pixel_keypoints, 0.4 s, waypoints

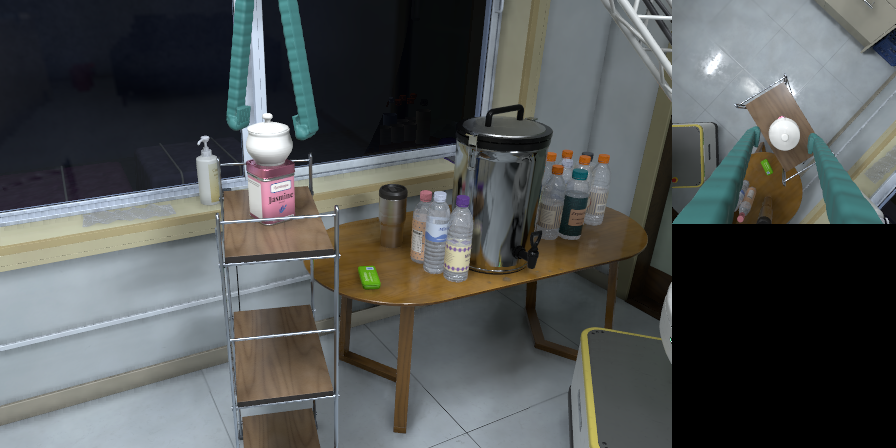R -123 -192 1088, 0 92 40, -89 -19 42, 125. Camera 737, 0 -91 -40

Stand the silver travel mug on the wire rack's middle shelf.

R478269642504360626446349620
